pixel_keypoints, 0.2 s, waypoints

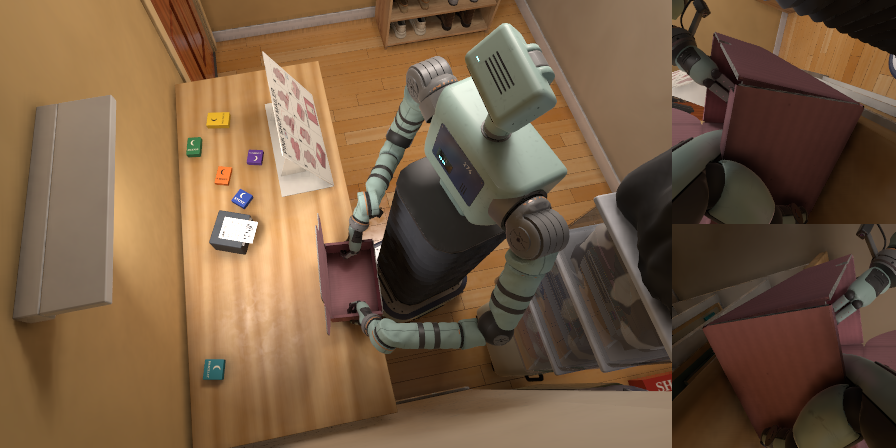R 29 85 1347, -48 31 82, 3 94 -34, 4, tips 11 29 104, 16 45 103, 3 47 103. L 52 292 1263, -46 44 77, 15 90 -42, 5, tips 10 -28 104, 17 -45 103, 4 -46 103. Base. Camera 1300, -2 -38 -93

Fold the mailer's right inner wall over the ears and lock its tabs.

R526521507506534504507541506t502518493i501493497m500499499 L535624509515642510515634507t505482494i500505498m500502499 B500500500
